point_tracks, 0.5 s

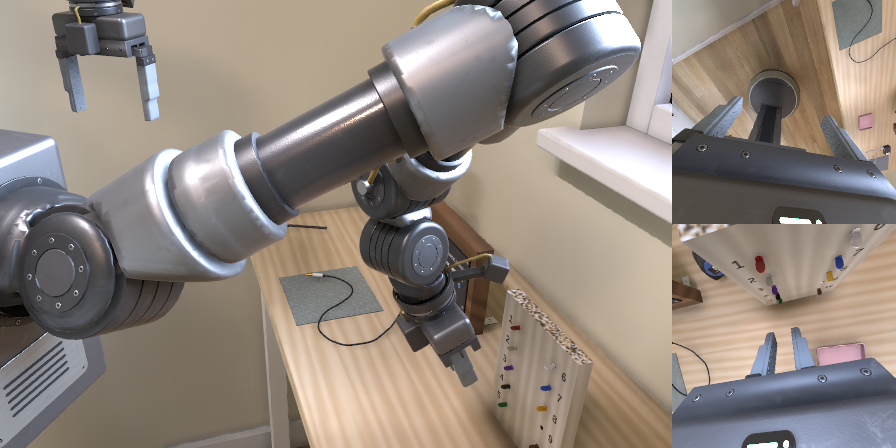R 158 181 759, 41 75 52, 28 44 -85, 22. L -303 -160 820, 0 89 46, 94 16 -31, 110. Camera 631, 0 -89 -46
0: (429.1, 301.5, 0.696)
1: (452.7, 356.1, 0.777)
2: (467.9, 377.5, 0.741)
10: (96.4, 12.9, 0.765)
11: (152.9, 110.0, 0.800)
12: (74.3, 100.8, 0.840)

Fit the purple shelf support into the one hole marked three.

done
